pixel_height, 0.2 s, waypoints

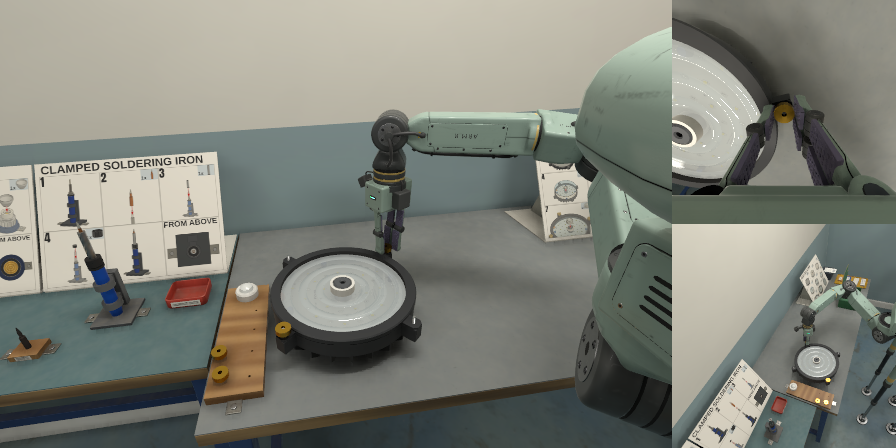R 97 393 642, 0 100 0, 81 0 59, 24. Base. Camera 493, -2 47 88, 100 4 0

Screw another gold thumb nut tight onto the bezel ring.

R386241100500558499494 B500500500
